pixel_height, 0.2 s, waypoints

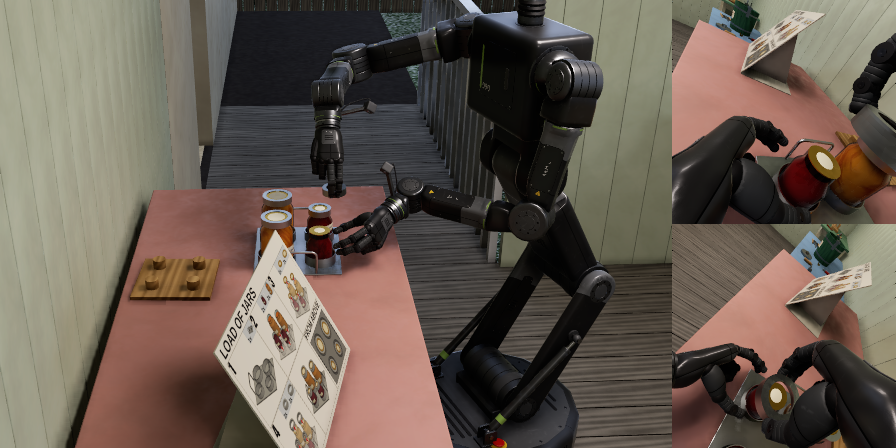R 3 844 1911, 0 100 0, 2 0 -100, 49, tips 16 15 124, 23 79 125, 7 79 126, -10 43 56, -22 42 51. L 15 964 1871, -91 41 -5, -5 0 100, 77, tips 15 -1 124, 24 -93 126, 7 -93 125, -10 -40 66, -21 -39 60. Base. Camera 1026, 0 44 90, 100 -1 0

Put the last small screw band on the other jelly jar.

R331190175500479501485t503533491i498483497m500482495r500499500l500500500 L338238062500500500501t500500500i500500500r500500500l500500500 B500500500
